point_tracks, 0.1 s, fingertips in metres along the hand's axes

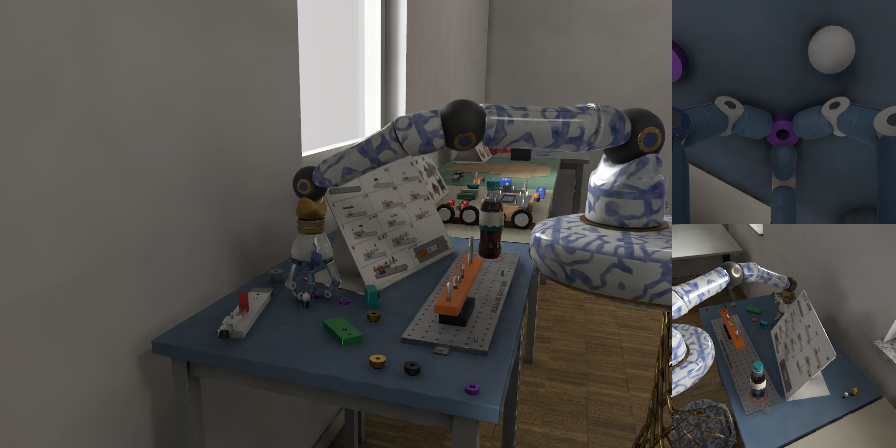R -50 160 1235, 1 97 24, -93 -8 37, 16, tips 0 -17 131, 14 8 131, -13 7 131. Base. Camera 445, -2 -97 -24
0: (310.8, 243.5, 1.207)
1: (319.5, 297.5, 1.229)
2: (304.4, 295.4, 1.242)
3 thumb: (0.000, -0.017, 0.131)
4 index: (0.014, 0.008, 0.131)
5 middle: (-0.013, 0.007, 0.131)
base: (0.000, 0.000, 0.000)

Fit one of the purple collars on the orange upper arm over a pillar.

0: (311.2, 243.2, 1.206)
1: (316.8, 296.7, 1.231)
2: (307.8, 295.5, 1.239)
3 thumb: (0.000, -0.010, 0.128)
4 index: (0.005, 0.002, 0.125)
5 middle: (-0.004, 0.002, 0.126)
